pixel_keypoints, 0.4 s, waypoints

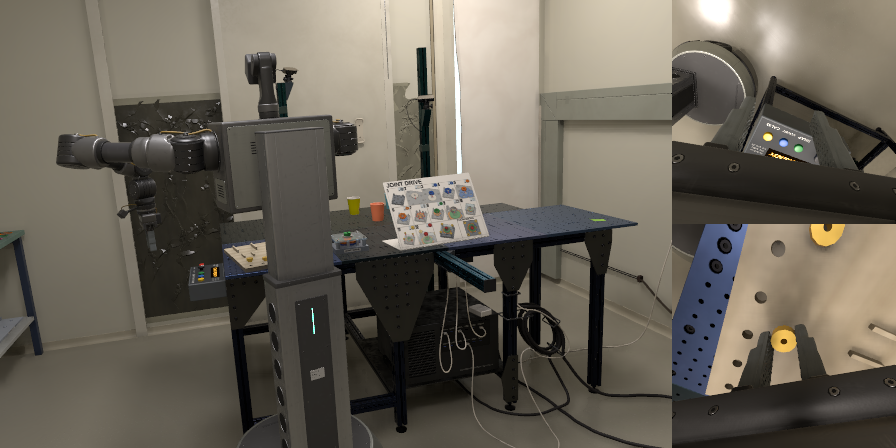R -193 98 2172, 7 98 20, -87 -4 49, 24. L -662 78 1939, 9 98 20, -44 -14 89, 60. Base. Camera 574, -7 -98 -20

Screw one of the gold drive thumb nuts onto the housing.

R451469498457513500450513496 L311482500315528500318534500 B500500500
